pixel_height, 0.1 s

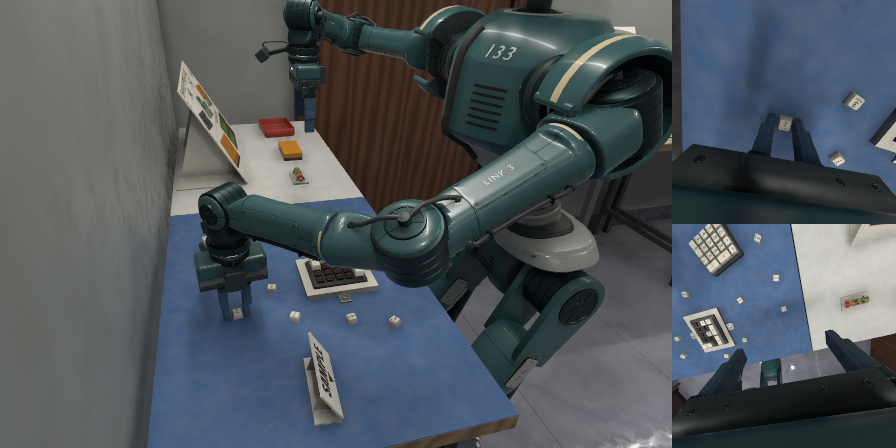R -63 293 976, 0 100 0, -24 0 97, 110. L -161 528 603, 0 100 1, 93 0 36, 24. Base. Camera 540, 1 50 87, 100 -3 0

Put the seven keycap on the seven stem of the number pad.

R303117246 L236311008501500499489 B500500500
